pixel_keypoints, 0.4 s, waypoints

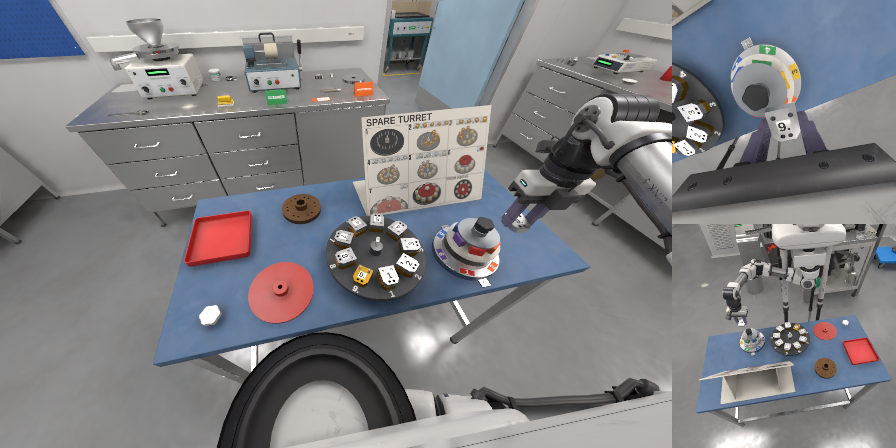R 407 -8 504, 0 65 76, 100 -2 1, 38. Base. Head -9 49. Camera 550, 0 -66 -75

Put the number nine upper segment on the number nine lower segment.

R648439433607502452631508438 B500500500
